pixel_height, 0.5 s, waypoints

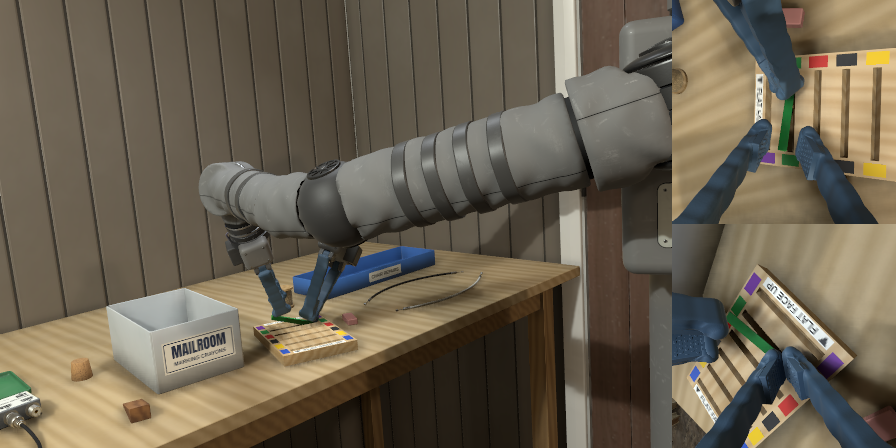R -79 347 1160, -46 83 -32, 22 45 86, 0. L -131 308 1123, 18 89 42, 23 38 -90, 24. Camera 383, -1 15 99, 100 9 0

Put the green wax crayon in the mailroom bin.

R309315033500500500500 L277312052501498500500
